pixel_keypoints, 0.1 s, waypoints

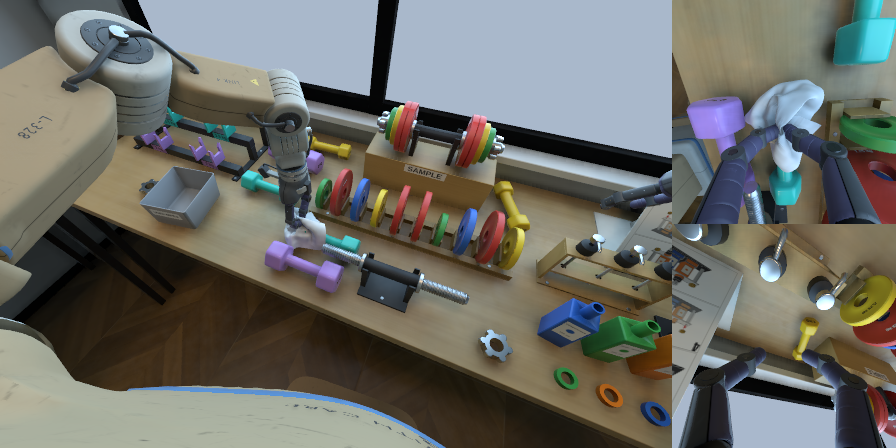R 553 -38 533, -1 24 97, -100 3 -2, 41, tips 0 -29 146, 0 29 147. L -87 -12 677, 0 62 79, 41 -72 57, 0, tips 0 6 146, 0 -10 147. Base. Head 18 52. Camera 597, 0 -62 -79

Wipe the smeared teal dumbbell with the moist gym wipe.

R860432502800468502768470502t500499500i500500500 L464443499471492499467501499t500468478i500546464
